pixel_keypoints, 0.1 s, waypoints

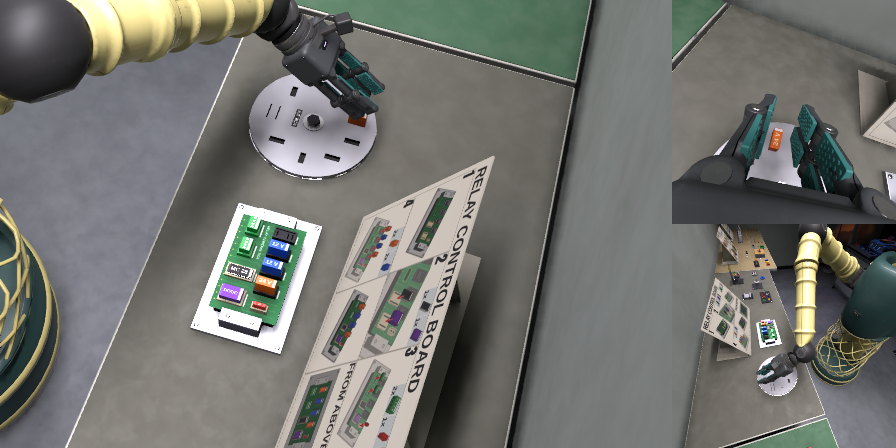R 42 -201 1516, 67 52 53, -26 83 -50, 30. Camera 1296, 8 -49 -87

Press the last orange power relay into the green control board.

R473247506528300505522331506
